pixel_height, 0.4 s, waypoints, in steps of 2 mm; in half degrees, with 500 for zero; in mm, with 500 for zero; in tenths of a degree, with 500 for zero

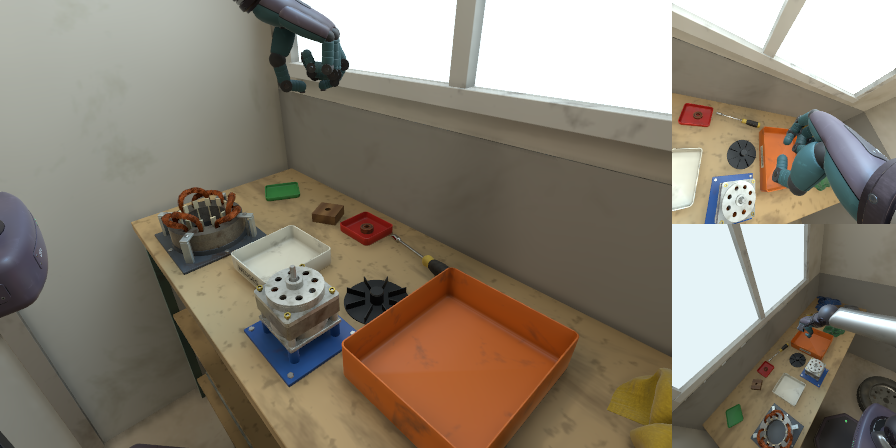R -39 118 562, 1 100 4, 98 -2 19, 8, tips 17 31 106, 18 63 108, 7 44 74, -10 40 66, -22 39 60. Base. Camera 1360, -3 51 86, 100 5 0

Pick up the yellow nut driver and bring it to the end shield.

R427076628501506499499t500500500i500500500m500500499r500500500l501500500
